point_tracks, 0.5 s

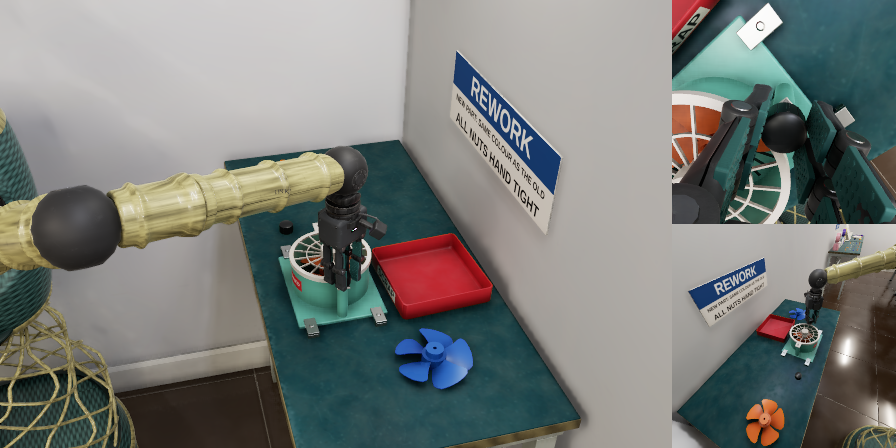R 13 95 1441, 0 81 58, -66 43 -61, 28. Camera 1025, 0 -82 -58
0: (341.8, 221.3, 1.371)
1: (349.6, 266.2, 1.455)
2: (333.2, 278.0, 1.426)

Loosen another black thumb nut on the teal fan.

0: (341.4, 223.0, 1.370)
1: (341.7, 264.5, 1.463)
2: (340.5, 283.9, 1.414)
